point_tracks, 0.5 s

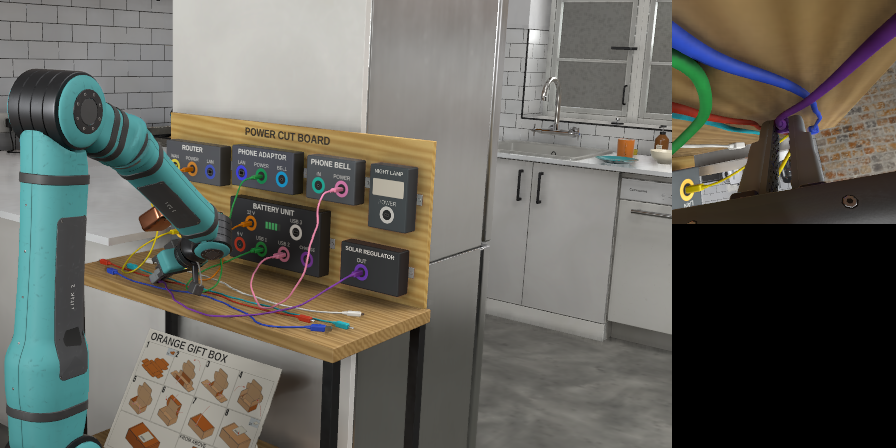R -404 121 1969, -64 43 64, -66 13 -74, 10. Camera 545, 4 -98 -20
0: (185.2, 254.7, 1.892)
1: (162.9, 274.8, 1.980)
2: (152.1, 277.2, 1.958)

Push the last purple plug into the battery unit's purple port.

0: (181.8, 227.8, 1.880)
1: (160.4, 256.2, 1.960)
2: (153.1, 257.6, 1.945)
